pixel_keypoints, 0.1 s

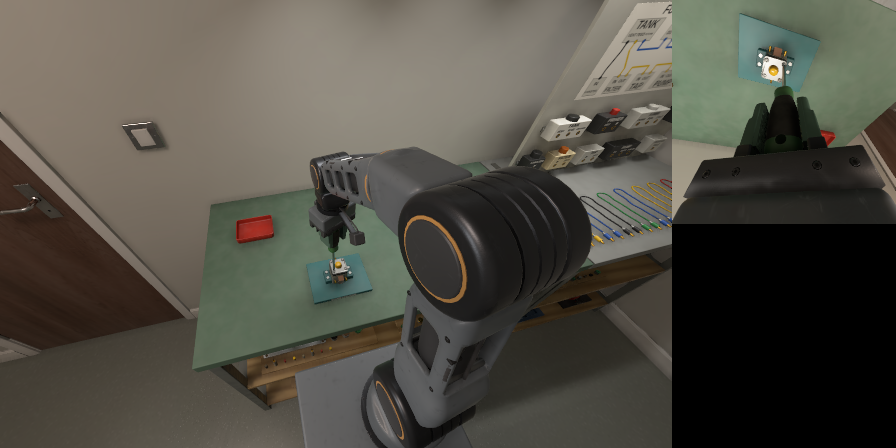R -7 29 632, 0 68 73, -76 48 -44, 31. Base. Head -15 47. Camera 715, 0 -68 -73

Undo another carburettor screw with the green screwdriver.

R495464504499509506493527499
